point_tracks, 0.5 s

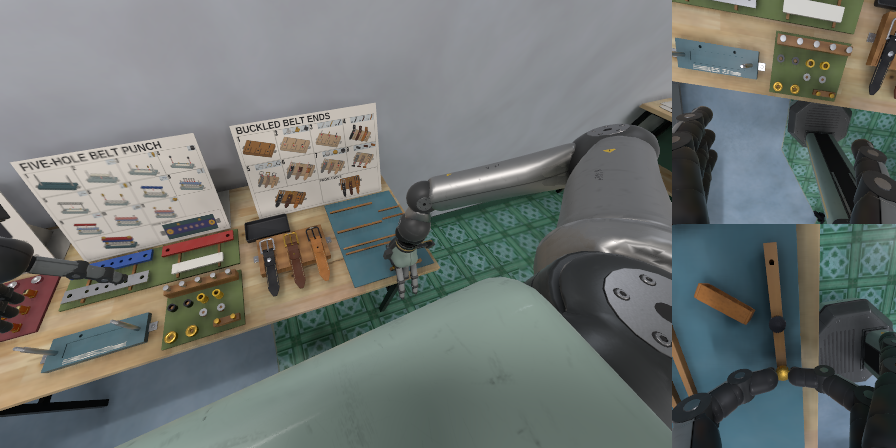R 194 143 738, 1 60 80, 30 76 -57, 8, tips 0 -14 129, 23 90 139, 0 11 130, -23 93 137. L -443 113 362, 0 59 81, 93 -30 22, 126, tips 0 76 145, 23 -74 147, 0 -74 147, -23 -74 147. Base. Head -22 54. Camera 707, 0 -59 -81
0: (402.2, 248.1, 0.642)
1: (392.0, 262.9, 0.746)
2: (395.8, 270.2, 0.730)
3: (0.000, -0.014, 0.129)
4: (0.023, 0.090, 0.139)
5: (0.000, 0.011, 0.130)
6: (-0.023, 0.093, 0.137)
10: (-39.5, 258.6, 0.265)
11: (112.6, 276.7, 0.378)
12: (4.2, 310.2, 0.346)
13: (0.000, 0.076, 0.145)
14: (0.023, -0.074, 0.147)
15: (0.000, -0.074, 0.147)
16: (-0.023, -0.074, 0.147)
base: (0.000, 0.000, 0.000)
head: (-0.384, 0.943)

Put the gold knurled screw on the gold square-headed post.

0: (401.3, 243.4, 0.624)
1: (391.4, 260.2, 0.726)
2: (394.2, 265.6, 0.715)
3: (0.000, -0.011, 0.127)
4: (0.023, 0.087, 0.141)
5: (0.000, 0.008, 0.128)
6: (-0.023, 0.087, 0.140)
10: (-39.3, 258.5, 0.265)
11: (112.7, 276.6, 0.378)
12: (4.3, 310.1, 0.346)
head: (-0.381, 0.944)
